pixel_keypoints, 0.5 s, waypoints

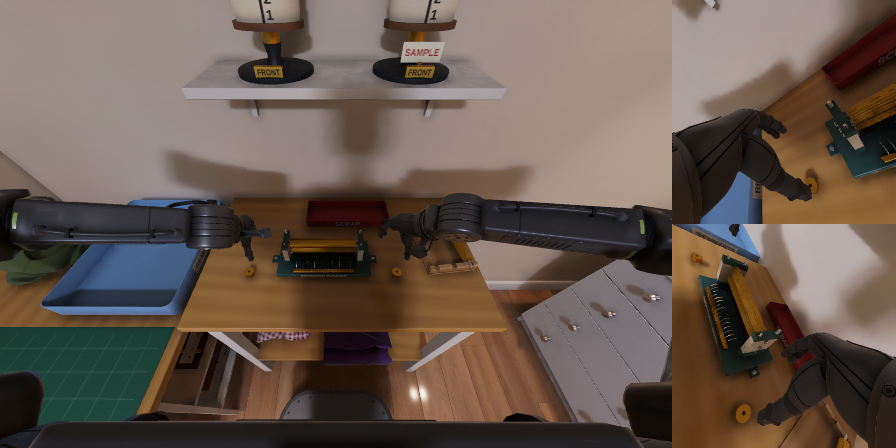R 147 51 561, 0 66 75, -56 -62 55, 74, tips 12 -4 104, 20 82 105, 5 83 106, -8 34 55, -18 33 49. L -215 48 563, 0 66 75, 23 74 -64, 74, tips 13 4 105, 20 -82 106, 6 -83 105, -8 -33 55, -18 -33 49. Base. Head 0 49. Camera 586, 0 -66 -75

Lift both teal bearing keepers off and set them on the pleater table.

R547463515545536509535496516t500500500i500500500m500500500r500500500l501499501 L430460535439536525442490533t500501500i500500500m500500500r500500500l500500501 B500500500 E501500
